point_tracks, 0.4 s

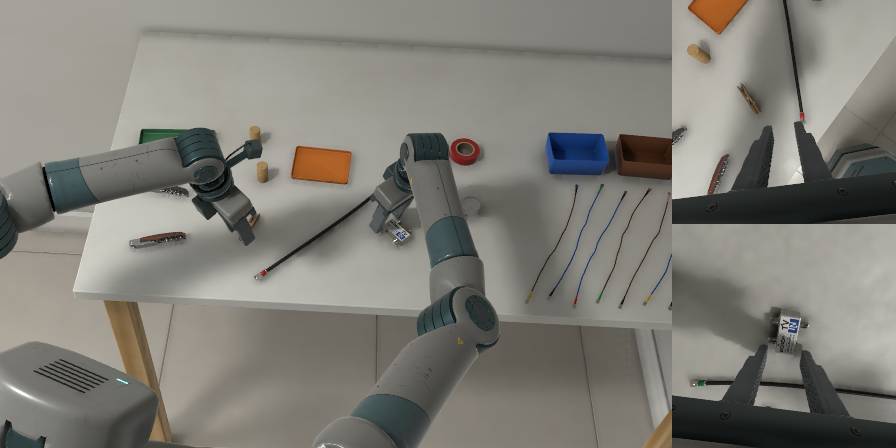R 100 -11 1738, -21 43 88, -75 50 -42, 46. L -173 13 1586, 16 46 87, 67 60 -44, 30. Camera 1383, 4 -61 -79
0: (401.8, 189.7, 1.633)
1: (397.3, 209.5, 1.752)
2: (373.1, 226.0, 1.724)
10: (221.9, 198.0, 1.481)
11: (248.2, 238.4, 1.575)
12: (231.2, 221.8, 1.597)

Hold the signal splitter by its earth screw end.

0: (401.1, 191.8, 1.638)
1: (396.6, 211.5, 1.758)
2: (372.4, 228.0, 1.730)
10: (221.8, 198.0, 1.481)
11: (248.2, 238.4, 1.575)
12: (231.1, 221.7, 1.596)
